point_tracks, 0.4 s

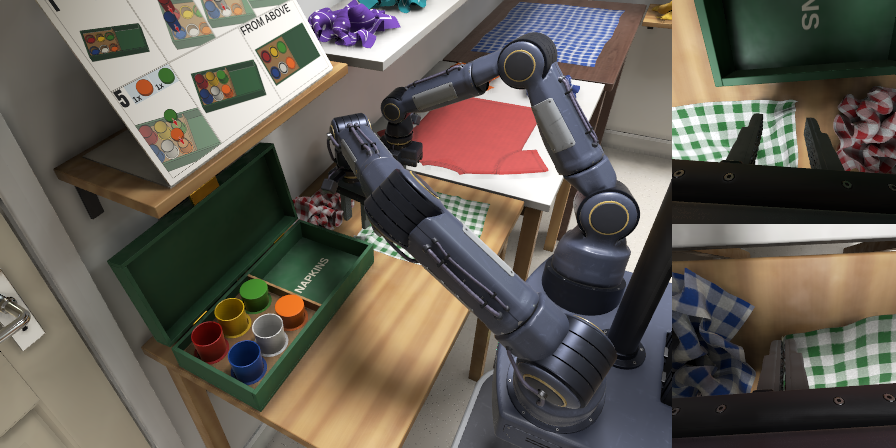R 168 -111 1341, 9 77 64, 87 25 -42, 2. L 48 -13 1153, 8 77 64, -76 -37 54, 42. Base. Camera 802, -8 -77 -64
0: (397.9, 141.8, 1.265)
1: (394.3, 180.2, 1.346)
2: (402.0, 181.9, 1.337)
10: (352.7, 173.9, 1.077)
11: (345.4, 212.7, 1.170)
12: (366.5, 222.4, 1.136)
base: (0.000, 0.000, 0.000)

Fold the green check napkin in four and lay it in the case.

0: (397.9, 141.8, 1.265)
1: (393.8, 180.0, 1.346)
2: (402.5, 182.0, 1.336)
10: (352.9, 173.7, 1.075)
11: (344.7, 213.3, 1.166)
12: (367.6, 221.5, 1.137)
